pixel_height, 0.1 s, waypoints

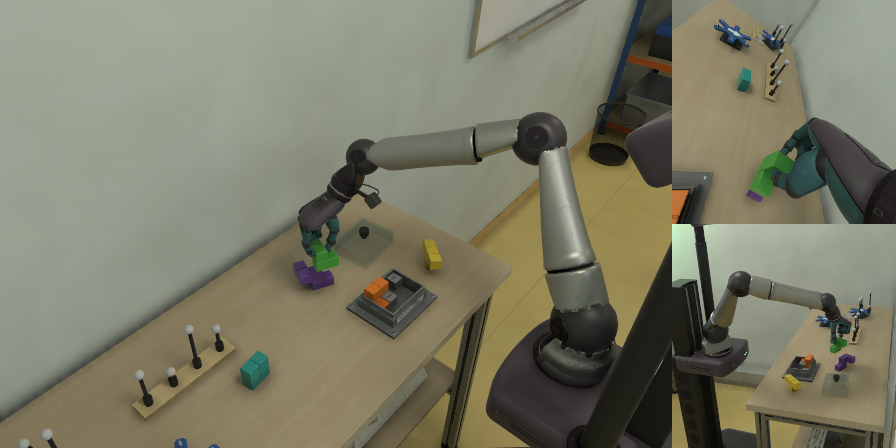R -44 869 987, 0 100 0, -91 0 -41, 12, tips 15 27 124, 15 64 125, 7 45 63, -10 42 56, -22 42 51. Base. Camera 1008, 0 63 78, 100 1 0

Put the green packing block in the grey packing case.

R351260139500478500488t501516496i502485495m500500500r500500500l500500500 B500500500
